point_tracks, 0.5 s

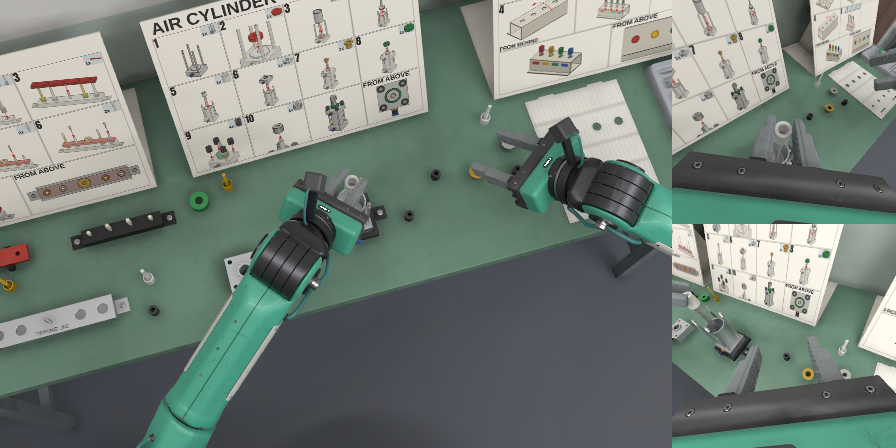R 232 -104 1270, -65 -31 69, 61 -76 23, 56. L 22 -61 1254, 41 -54 73, 87 47 -14, 20. Camera 1373, 0 -30 -95
0: (559.8, 175.0, 1.187)
1: (477.6, 171.8, 1.261)
2: (506.9, 133.8, 1.279)
10: (314.6, 225.8, 1.166)
11: (362.2, 187.8, 1.251)
12: (338.0, 174.9, 1.257)

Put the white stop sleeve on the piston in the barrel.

0: (559.7, 175.0, 1.187)
1: (477.5, 171.8, 1.261)
2: (506.8, 133.8, 1.279)
10: (314.9, 228.0, 1.179)
11: (355.9, 187.5, 1.266)
12: (344.1, 181.1, 1.269)
